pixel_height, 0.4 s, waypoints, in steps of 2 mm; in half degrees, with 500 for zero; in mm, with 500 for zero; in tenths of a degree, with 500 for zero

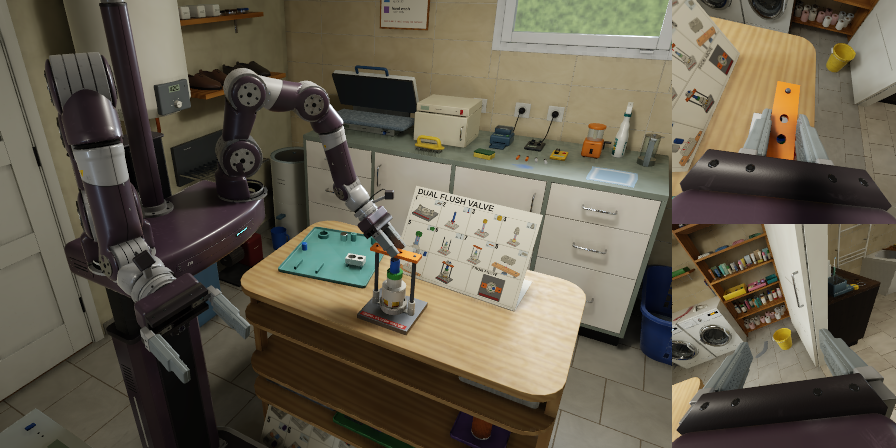R -180 469 537, 73 31 -61, -66 10 -74, 94. L 161 692 1198, 62 69 -38, -52 0 -85, 35. Base. Camera 1746, -1 45 89, 100 1 0

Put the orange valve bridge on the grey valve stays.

R213347638 L395248527500500500515 B500500500
